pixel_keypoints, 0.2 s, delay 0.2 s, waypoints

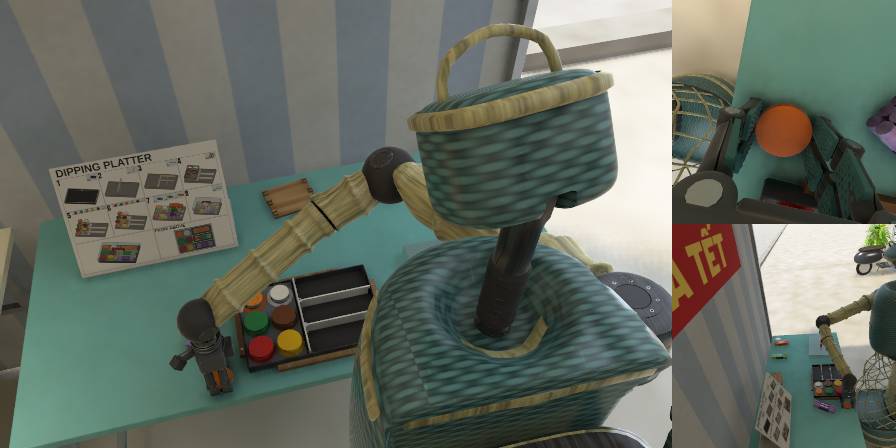R -268 348 1345, 3 67 74, -23 -72 66, 54. Base. Camera 2039, -3 -67 -74

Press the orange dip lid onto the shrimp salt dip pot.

R372646471384709474381672470 B500500500
